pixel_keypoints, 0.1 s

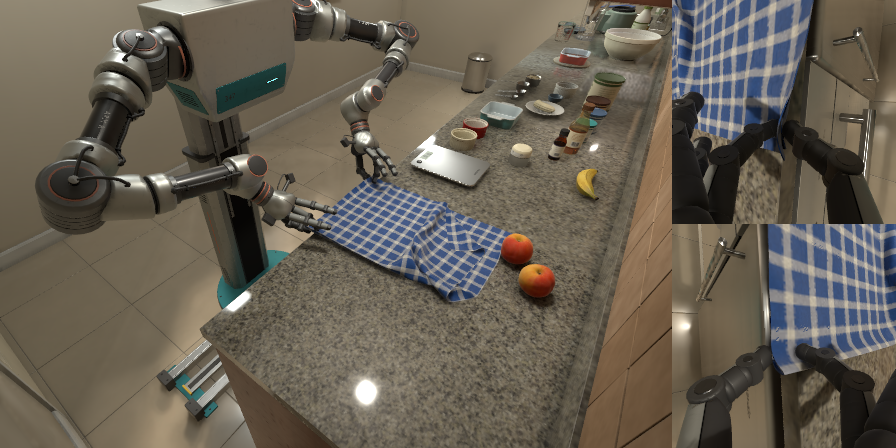R -70 10 988, 71 53 47, 63 -16 -76, 19, tips 0 -18 145, 23 103 129, 0 18 147, -23 103 129. L 110 -142 1149, 21 98 -4, -62 17 76, 0, tips 0 7 146, 23 -77 145, 0 -10 149, -23 -78 145. Base. Camera 1569, 0 -76 -65

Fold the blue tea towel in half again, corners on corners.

R440467498471505494478503502t500505500i500500500m500494499r500500500 L526376500t500465475i500499500m500551457r500500499 B500500500
